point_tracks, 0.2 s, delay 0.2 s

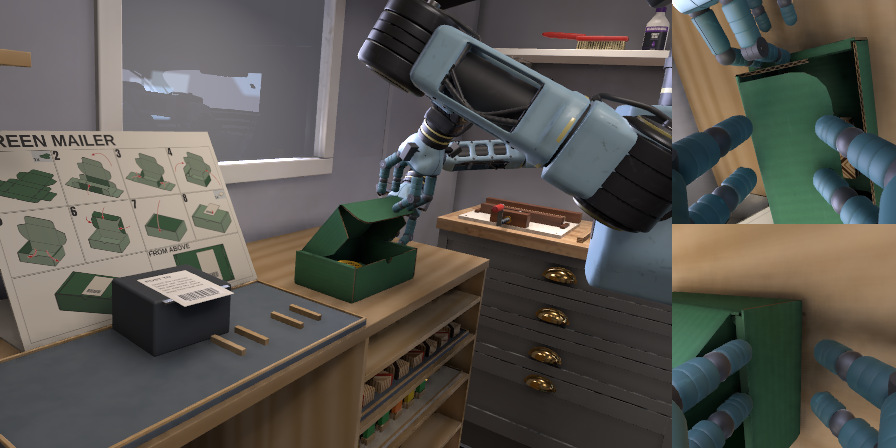R 108 34 1161, -49 84 -25, 44 48 76, 36, tips 19 -26 131, 19 25 131, -19 25 131, -19 -28 131. L 118 -54 1023, -39 71 59, 47 70 -53, 36, tips 19 26 131, 19 -26 131, -19 -25 131, -19 27 131. Base. Camera 1226, 8 -97 -22
0: (409.4, 193.1, 1.190)
1: (379.7, 232.4, 1.140)
2: (389.2, 244.1, 1.182)
3: (0.019, -0.026, 0.131)
4: (0.019, 0.025, 0.131)
5: (-0.019, 0.025, 0.131)
6: (-0.019, -0.028, 0.131)
10: (427.0, 145.3, 0.953)
11: (404.2, 204.7, 1.009)
12: (388.6, 185.0, 1.038)
13: (0.019, 0.026, 0.131)
14: (0.019, -0.026, 0.131)
15: (-0.019, -0.025, 0.131)
16: (-0.019, 0.027, 0.131)
base: (0.000, 0.000, 0.000)

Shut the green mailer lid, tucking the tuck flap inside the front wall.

0: (408.9, 194.8, 1.190)
1: (380.7, 236.3, 1.146)
2: (387.7, 244.6, 1.177)
3: (0.019, -0.020, 0.130)
4: (0.019, 0.016, 0.129)
5: (-0.019, 0.016, 0.129)
6: (-0.019, -0.019, 0.130)
10: (426.6, 145.9, 0.953)
11: (403.9, 205.3, 1.009)
12: (388.4, 185.6, 1.039)
14: (0.019, -0.027, 0.131)
15: (-0.019, -0.026, 0.131)
16: (-0.019, 0.027, 0.132)
